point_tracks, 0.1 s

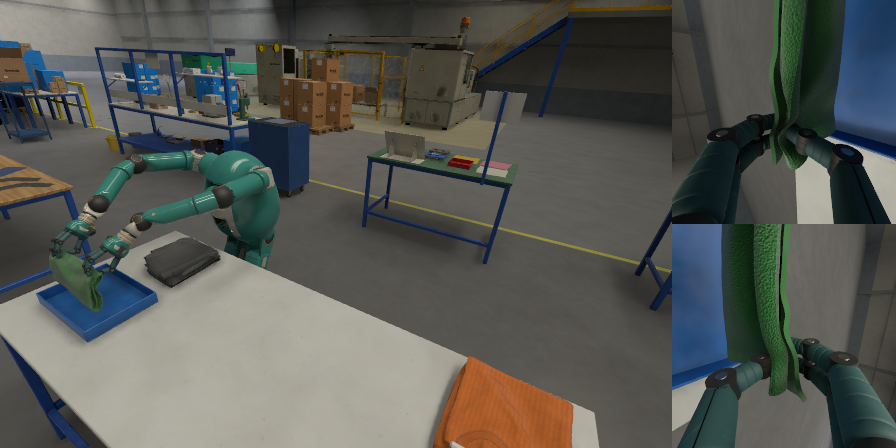R -1052 118 1221, -32 85 -42, -17 -49 -85, 1, tips 0 -9 143, 12 8 145, -12 10 145. L -860 172 1128, -57 77 -30, 34 55 76, 2, tips 0 9 143, 12 -10 144, -12 -9 144. Base. Camera 909, 5 -89 -45
0: (79.7, 227.1, 1.272)
1: (61.6, 255.1, 1.230)
2: (56.5, 252.9, 1.212)
3: (0.000, -0.009, 0.143)
4: (0.012, 0.008, 0.145)
5: (-0.012, 0.010, 0.145)
10: (117.1, 245.0, 1.164)
11: (93.7, 273.2, 1.136)
12: (88.0, 270.5, 1.120)
13: (0.000, 0.009, 0.143)
14: (0.012, -0.010, 0.144)
15: (-0.012, -0.009, 0.144)
base: (0.000, 0.000, 0.000)

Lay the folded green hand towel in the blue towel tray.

0: (77.8, 231.7, 1.271)
1: (58.9, 259.6, 1.227)
2: (54.1, 257.4, 1.210)
3: (0.000, 0.015, 0.129)
4: (0.012, -0.011, 0.136)
5: (-0.012, -0.009, 0.136)
10: (115.3, 249.8, 1.163)
11: (91.1, 277.8, 1.133)
12: (85.9, 275.3, 1.118)
13: (0.000, -0.014, 0.129)
14: (0.012, 0.009, 0.135)
15: (-0.012, 0.009, 0.135)
